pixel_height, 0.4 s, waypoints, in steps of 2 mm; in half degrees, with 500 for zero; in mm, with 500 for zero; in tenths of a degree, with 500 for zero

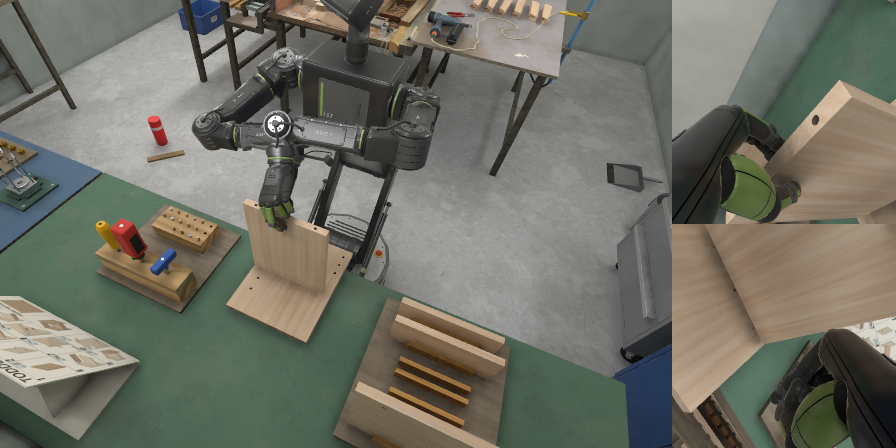R -134 836 756, -38 92 4, -12 -1 -99, 0, tips 21 44 80, 18 47 124, 6 43 75, -10 40 66, -22 39 60. L -88 700 579, 32 92 -23, 38 10 92, 12, tips 14 -33 124, 22 -60 125, 8 -61 124, -10 -43 56, -22 -42 51. Base. Camera 1778, 4 77 64, 100 -6 0

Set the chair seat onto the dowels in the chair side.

R275204471500500500500t500500500i500500500m500500500r500500500l500500500 L283224533501500500488t503474489i499511496m498513494r500500500l501501501 B500500500
